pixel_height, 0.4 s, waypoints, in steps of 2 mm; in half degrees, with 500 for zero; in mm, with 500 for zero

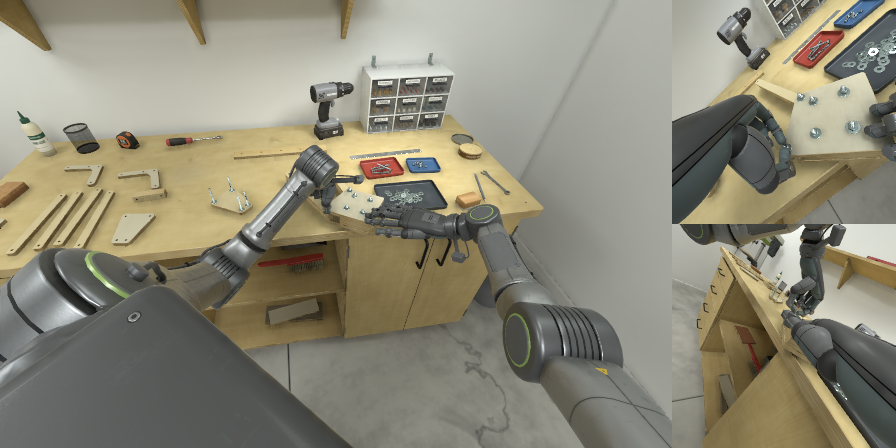R 175 634 565, -33 92 20, -80 -38 47, 27, tips 66 123 89, 30 164 123, 5 172 131, -20 166 123, -47 145 104. L -26 584 672, -1 100 0, 0 0 -100, 0, tips 21 -41 128, 22 -66 129, 8 -52 84, -12 -48 75, -25 -46 68. Camera 1545, 0 70 72, 100 0 0

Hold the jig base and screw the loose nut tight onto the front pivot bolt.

R396245453498500498485t500500500i500501499m501490508r500500500l500500500 L327206480500561499501t500493497i501507498m500500493r500499495l501499495
